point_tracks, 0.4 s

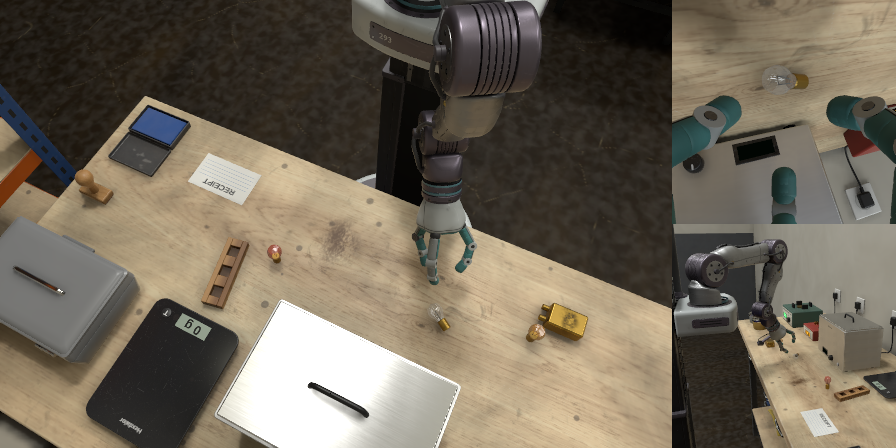R 170 72 851, 7 90 43, 57 32 -75, 51, tips 0 -32 123, 28 16 123, -28 16 123. Camera 875, -3 -46 -89
0: (440.4, 199.4, 0.798)
1: (423.5, 258.5, 0.878)
2: (455.0, 275.4, 0.824)
3: (0.000, -0.032, 0.123)
4: (0.028, 0.016, 0.123)
5: (-0.028, 0.016, 0.123)

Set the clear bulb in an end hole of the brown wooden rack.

0: (440.3, 207.8, 0.788)
1: (415.5, 268.4, 0.861)
2: (459.3, 276.0, 0.836)
3: (0.000, -0.033, 0.123)
